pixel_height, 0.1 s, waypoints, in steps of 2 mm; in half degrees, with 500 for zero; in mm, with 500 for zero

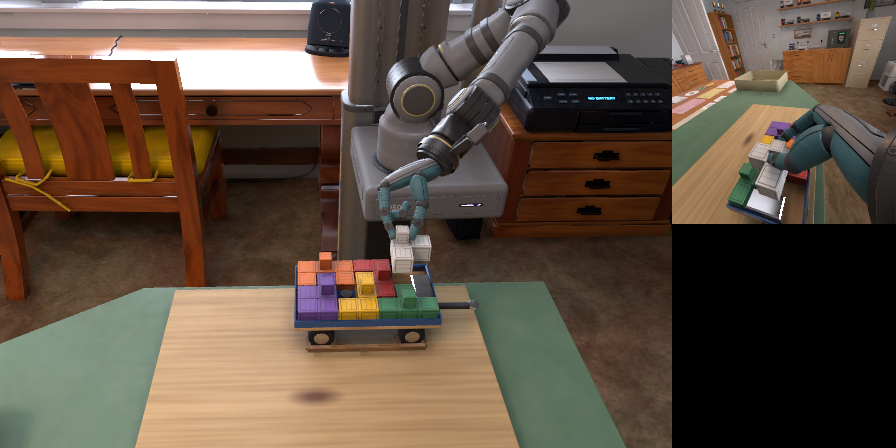R 101 496 678, -3 66 -75, -100 0 4, 4, tips 12 24 104, 13 50 106, 5 32 59. Camera 1519, 1 58 81, 100 -2 0

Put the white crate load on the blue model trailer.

R401226507501495500496t501511497i502489496m500500500
